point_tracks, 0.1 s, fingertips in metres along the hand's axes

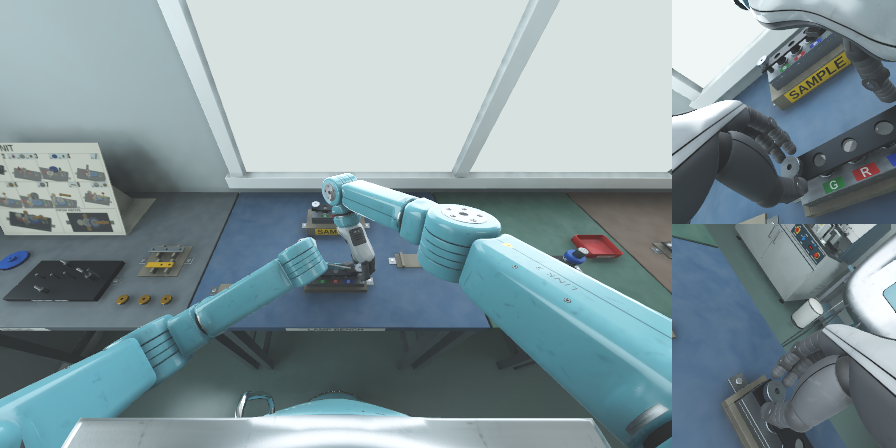R 64 117 611, 0 68 74, 38 68 -62, 29, tips 15 25 124, 24 68 126, 6 69 125. L -66 118 609, 1 67 74, 24 72 -65, 29, tips 15 -25 125, 24 -68 125, 6 -69 125. Base. Head 0 48. Camera 606, 0 -67 -74
0: (362.7, 238.3, 0.522)
1: (354.7, 258.8, 0.626)
2: (362.7, 273.2, 0.595)
3 thumb: (0.015, 0.025, 0.124)
4 index: (0.024, 0.068, 0.126)
5 middle: (0.006, 0.069, 0.125)
10: (306.1, 239.5, 0.520)
11: (312.3, 274.3, 0.593)
12: (309.4, 259.2, 0.625)
13 thumb: (0.015, -0.025, 0.125)
14 index: (0.024, -0.068, 0.125)
15 middle: (0.006, -0.069, 0.125)
base: (0.000, 0.000, 0.000)
head: (0.001, 0.837)

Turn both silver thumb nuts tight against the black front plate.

0: (362.5, 238.5, 0.523)
1: (354.4, 258.9, 0.627)
2: (362.6, 273.1, 0.597)
3 thumb: (0.015, 0.025, 0.125)
4 index: (0.024, 0.068, 0.125)
5 middle: (0.006, 0.068, 0.125)
10: (306.5, 239.8, 0.520)
11: (312.5, 274.6, 0.593)
12: (309.2, 259.5, 0.625)
13 thumb: (0.016, -0.026, 0.125)
